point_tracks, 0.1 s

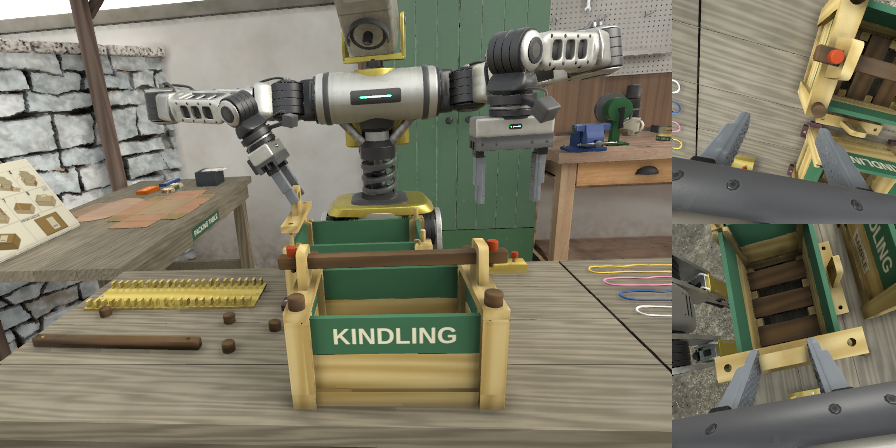R -86 -63 921, 54 82 21, -10 30 -95, 50. L 269 -47 681, 7 95 29, -100 4 9, 73. Base. Camera 433, -7 -95 -30
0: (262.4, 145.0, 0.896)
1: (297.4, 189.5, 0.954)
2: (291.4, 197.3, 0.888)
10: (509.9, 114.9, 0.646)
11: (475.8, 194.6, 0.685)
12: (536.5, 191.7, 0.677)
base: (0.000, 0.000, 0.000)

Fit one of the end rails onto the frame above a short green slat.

0: (262.6, 148.5, 0.898)
1: (297.1, 193.2, 0.951)
2: (292.0, 200.1, 0.895)
10: (509.8, 114.9, 0.646)
11: (475.8, 194.6, 0.685)
12: (536.5, 191.7, 0.677)
